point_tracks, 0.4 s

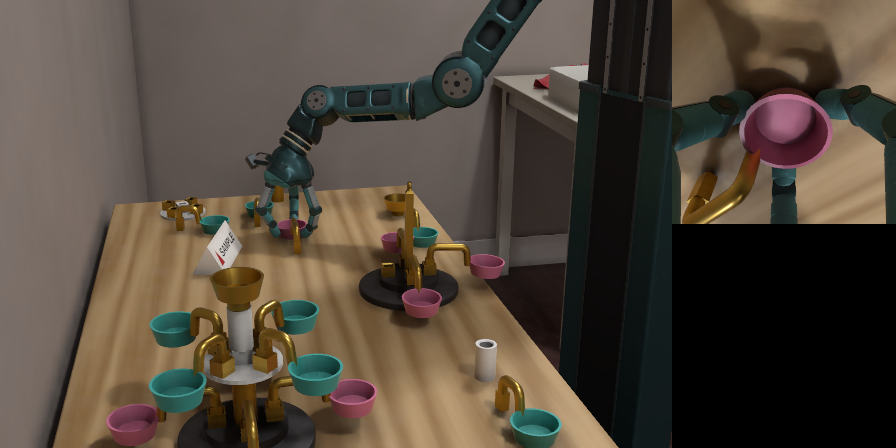R -87 6 1701, 2 94 34, 90 -16 40, 47, tips 0 -31 152, 28 16 152, -28 16 152. Base. Camera 598, -2 -94 -34
0: (288.0, 166.7, 1.660)
1: (274.2, 229.1, 1.688)
2: (306.2, 223.3, 1.715)
3: (0.000, -0.031, 0.152)
4: (0.028, 0.016, 0.152)
5: (-0.028, 0.016, 0.152)
base: (0.000, 0.000, 0.000)

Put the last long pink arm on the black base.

0: (287.2, 155.9, 1.651)
1: (277.0, 218.3, 1.680)
2: (301.8, 213.8, 1.702)
3: (0.000, -0.016, 0.147)
4: (0.009, 0.005, 0.144)
5: (-0.010, 0.005, 0.145)
base: (0.000, 0.000, 0.001)
